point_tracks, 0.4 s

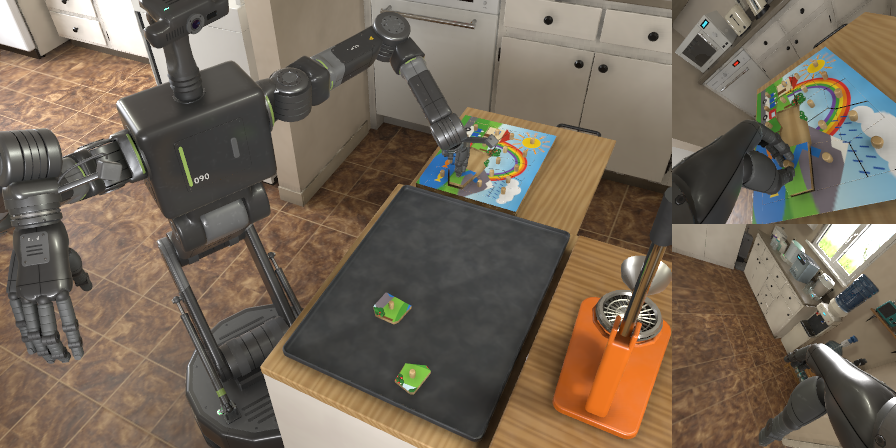R -347 125 851, 8 73 68, 14 67 -73, 96, tips 15 -12 123, 21 106 124, 4 106 125, -13 107 122, -28 104 102. L 334 -146 1702, 9 73 68, -33 67 -67, 5, tips 15 -36 124, 23 -57 126, 7 -56 125, -10 -42 58, -22 -41 52. Base. Camera 1102, -8 -73 -68
0: (42.7, 253.8, 0.769)
1: (84.7, 283.5, 0.893)
2: (71.0, 350.5, 0.809)
3: (0.015, -0.012, 0.123)
4: (0.021, 0.106, 0.124)
5: (0.004, 0.106, 0.125)
6: (-0.013, 0.107, 0.122)
7: (-0.028, 0.104, 0.102)
10: (460.7, 132.3, 1.620)
11: (457.7, 171.8, 1.694)
12: (459.5, 166.1, 1.710)
13: (0.015, -0.036, 0.124)
14: (0.023, -0.057, 0.126)
15: (0.007, -0.056, 0.125)
16: (-0.010, -0.042, 0.058)
17: (-0.022, -0.041, 0.052)
base: (0.000, 0.000, 0.000)

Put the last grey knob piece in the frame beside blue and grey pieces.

0: (42.7, 253.9, 0.769)
1: (84.7, 283.5, 0.893)
2: (71.1, 350.5, 0.809)
10: (459.0, 134.4, 1.621)
11: (457.2, 172.5, 1.698)
12: (458.8, 167.9, 1.711)
13: (0.015, -0.042, 0.123)
14: (0.023, -0.054, 0.125)
15: (0.006, -0.052, 0.123)
